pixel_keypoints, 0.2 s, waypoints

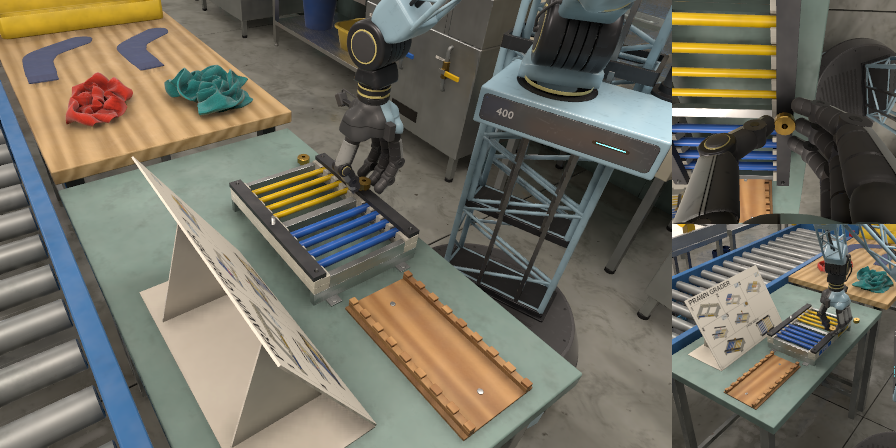R 57 -91 996, -6 77 64, 83 -32 45, 24, tips 0 -24 176, 30 18 176, 0 24 179, -30 17 177. Base. Camera 1415, 5 -77 -63

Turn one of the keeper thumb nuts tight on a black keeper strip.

R533351500517436499537425501t500499500i500501500m500501500r500501500 B500500500
